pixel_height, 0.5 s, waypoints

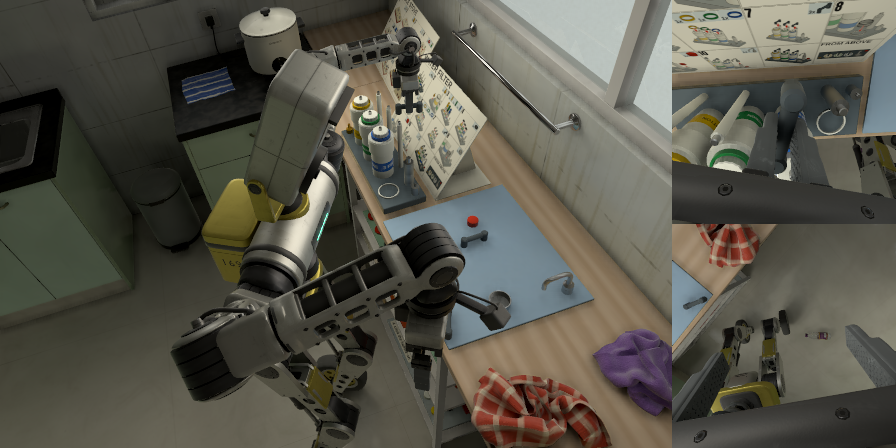R 55 679 368, 0 100 0, -26 0 -96, 110. L 110 908 1281, 0 100 0, 0 0 -100, 13. Base. Camera 1158, -9 74 67, 99 12 0

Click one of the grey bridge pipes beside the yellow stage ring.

R428344479 L377086250500472500487 B500500500
